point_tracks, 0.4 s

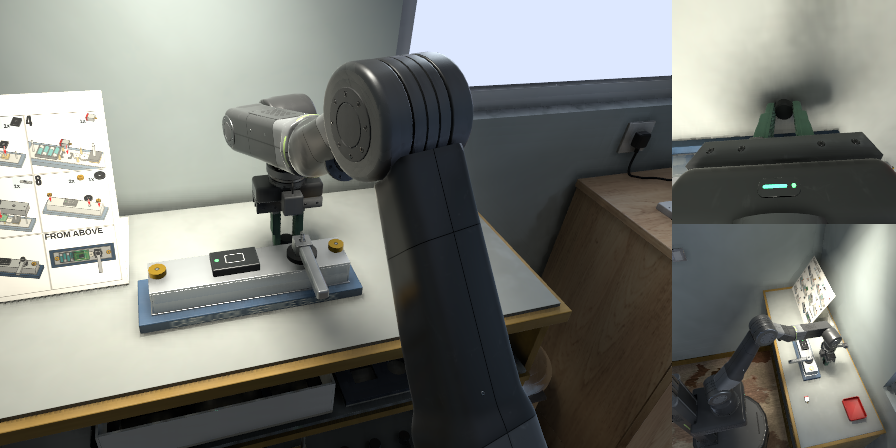R -88 24 923, -7 82 57, 95 -12 29, 25. Base. Camera 587, 7 -81 -58
0: (286.6, 178.3, 0.854)
1: (273.0, 238.3, 0.917)
2: (297.5, 235.1, 0.930)
base: (0.000, 0.000, 0.000)

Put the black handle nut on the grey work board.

0: (286.0, 181.0, 0.857)
1: (268.1, 241.3, 0.917)
2: (301.2, 236.8, 0.935)
